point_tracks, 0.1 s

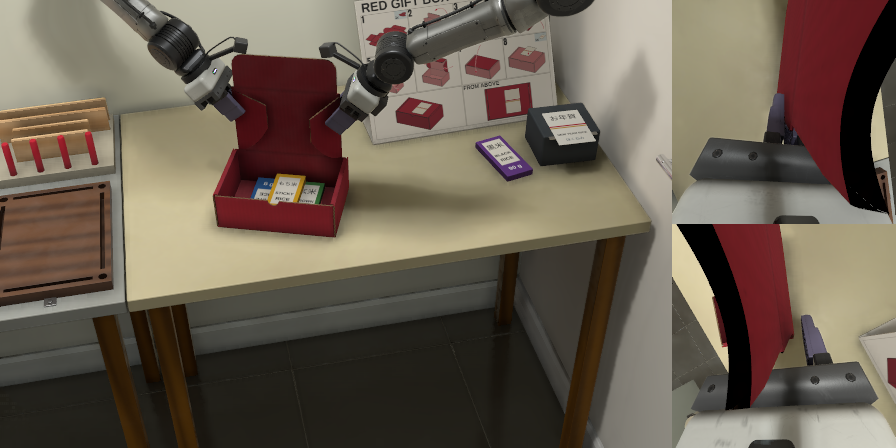R 5 -204 1862, -58 55 60, 17 -64 75, 41. L -196 -221 1898, 63 67 40, -20 63 -75, 5. Base. Camera 1216, -3 -77 -64
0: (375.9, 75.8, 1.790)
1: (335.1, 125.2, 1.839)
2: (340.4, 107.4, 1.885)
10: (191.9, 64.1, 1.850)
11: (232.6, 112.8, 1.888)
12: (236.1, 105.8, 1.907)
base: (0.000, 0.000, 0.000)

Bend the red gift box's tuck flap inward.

0: (383.1, 75.0, 1.787)
1: (341.6, 126.3, 1.831)
2: (347.8, 105.2, 1.886)
10: (192.3, 64.0, 1.849)
11: (233.2, 112.0, 1.890)
12: (236.1, 106.2, 1.906)
